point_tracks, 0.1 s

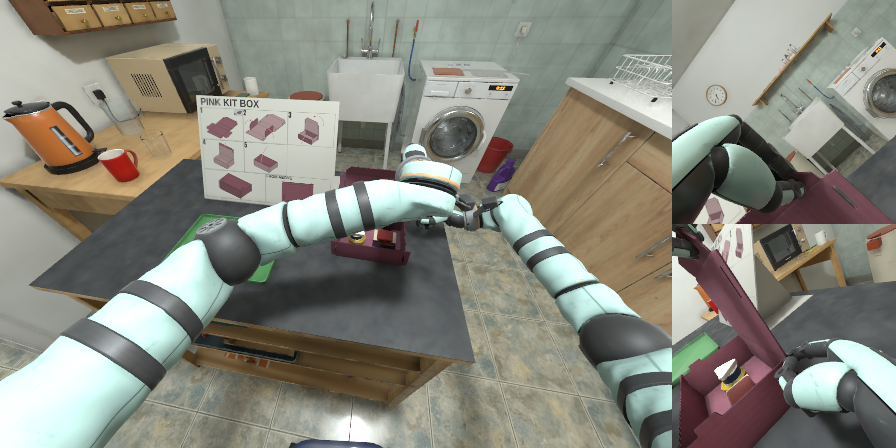R 201 15 577, -83 56 -6, -41 -53 75, 0, tips 28 66 79, 24 93 102, 4 33 54. L 157 -112 502, 7 16 98, -8 98 -16, 0, tips 12 -31 104, 15 -39 104, 3 -41 105. Base. Head 2 31. Camera 470, -1 -70 -71
0: (452.3, 202.8, 0.584)
1: (417.1, 231.2, 0.569)
2: (411.8, 226.9, 0.584)
3: (0.028, 0.066, 0.079)
4: (0.024, 0.093, 0.102)
5: (0.004, 0.033, 0.054)
10: (423.5, 144.7, 0.384)
11: (406.4, 176.3, 0.500)
12: (406.7, 167.6, 0.503)
13: (0.012, -0.031, 0.104)
14: (0.015, -0.039, 0.104)
15: (0.003, -0.041, 0.105)
base: (0.000, 0.000, 0.000)
head: (0.041, 0.548)

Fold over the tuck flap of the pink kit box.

0: (452.4, 202.8, 0.584)
1: (417.2, 231.2, 0.569)
2: (411.9, 226.9, 0.584)
3: (0.028, 0.065, 0.080)
4: (0.024, 0.092, 0.102)
5: (0.004, 0.033, 0.055)
10: (422.8, 156.9, 0.382)
11: (406.0, 177.6, 0.501)
12: (406.6, 168.4, 0.501)
13: (0.018, -0.067, 0.083)
14: (0.016, -0.019, 0.092)
15: (0.004, -0.031, 0.098)
